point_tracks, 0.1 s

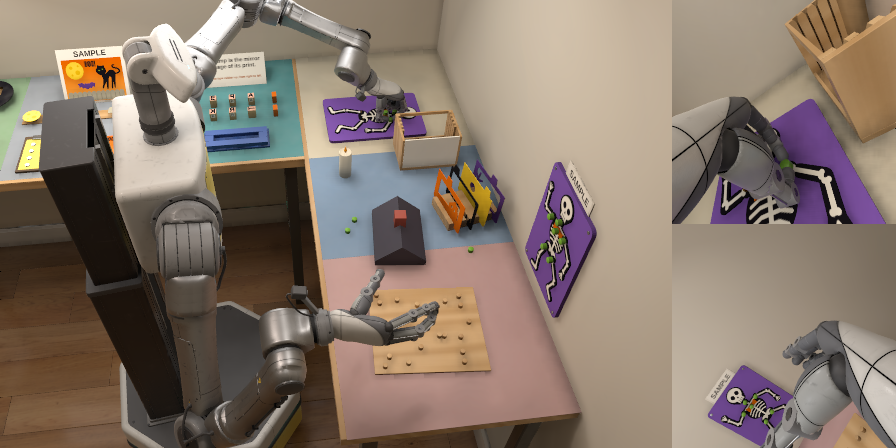R 124 121 1145, 68 -57 47, 73 51 -45, 104, tips 9 -10 133, 25 112 135, 7 113 135, -11 113 131. L 163 -313 1901, 7 65 75, -97 21 -10, 1, tips 17 -38 123, 19 -63 124, 7 -47 72, -11 -45 64. Base. Camera 1233, 0 -66 -75
0: (359.4, 333.2, 1.089)
1: (377.4, 271.6, 1.173)
2: (431.1, 309.8, 1.117)
3: (0.009, -0.010, 0.133)
4: (0.025, 0.112, 0.135)
5: (0.007, 0.113, 0.135)
6: (-0.011, 0.113, 0.131)
10: (389.3, 85.7, 1.810)
11: (386.0, 119.1, 1.900)
12: (392.9, 117.7, 1.902)
13: (0.017, -0.038, 0.123)
14: (0.019, -0.063, 0.124)
15: (0.007, -0.047, 0.072)
16: (-0.011, -0.045, 0.064)
base: (0.000, 0.000, 0.000)

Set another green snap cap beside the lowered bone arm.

0: (359.5, 333.2, 1.090)
1: (377.5, 271.5, 1.173)
2: (431.1, 309.7, 1.117)
10: (389.2, 85.8, 1.811)
11: (385.7, 119.3, 1.901)
12: (393.0, 117.8, 1.903)
13: (0.017, -0.037, 0.123)
14: (0.019, -0.064, 0.124)
16: (-0.010, -0.045, 0.064)
